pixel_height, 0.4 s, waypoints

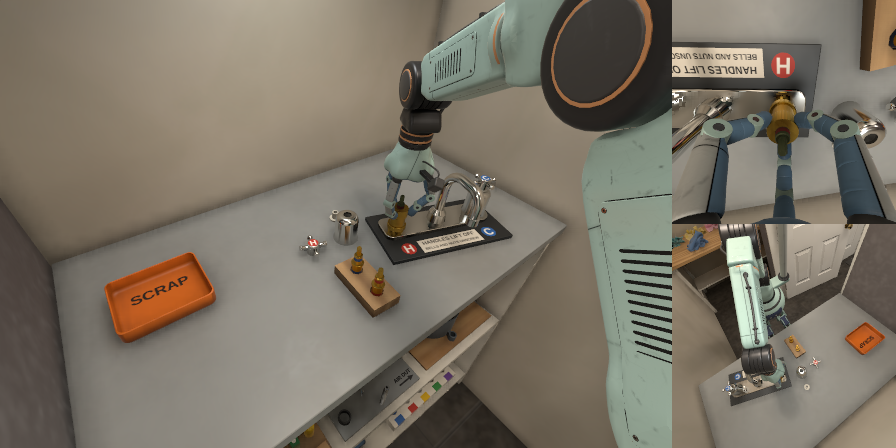R 156 419 558, -1 100 -1, -98 -1 18, 30, tips 0 -24 146, 19 11 146, -20 12 146. Base. Camera 490, 3 64 77, 100 -5 0

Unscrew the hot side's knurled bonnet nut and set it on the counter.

R399207071501401500485t500515494i482489490m518489491 B500500500
